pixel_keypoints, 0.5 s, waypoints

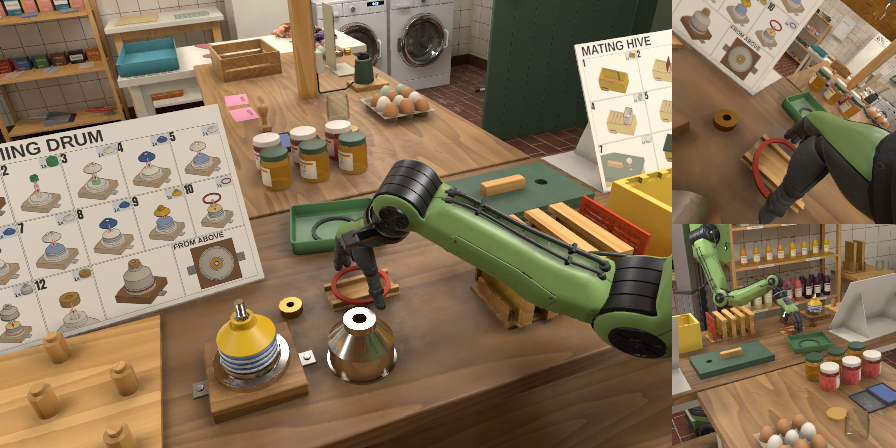R 37 90 760, 7 85 53, -47 -43 77, 96, tips 15 -12 123, 21 105 125, 4 106 125, -12 107 121. Base. Camera 1362, -7 -85 -52

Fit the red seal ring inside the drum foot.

R518486500541612504505557497t500507501i500495501m500495500r500493500 B500500500
